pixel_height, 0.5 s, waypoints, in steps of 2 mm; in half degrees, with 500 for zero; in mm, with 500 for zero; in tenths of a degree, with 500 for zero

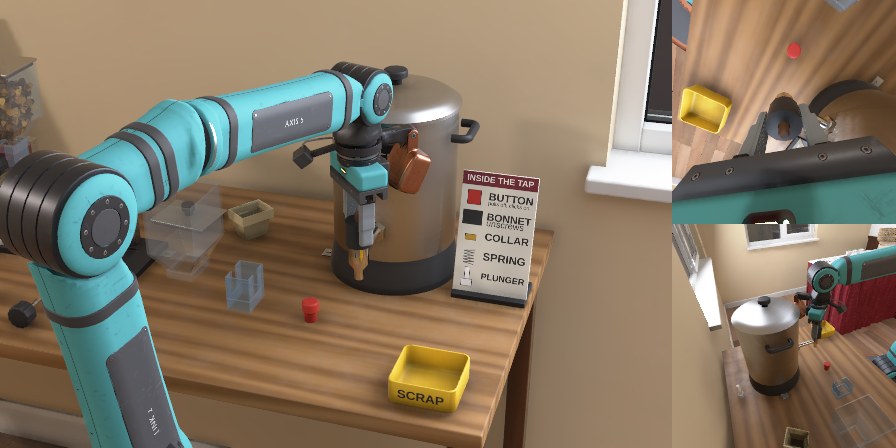R 22 767 1474, 0 100 0, -40 0 92, 42. Base. Camera 1731, -1 46 89, 100 2 0

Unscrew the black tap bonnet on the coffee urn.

R358230482500603500510 B500500500
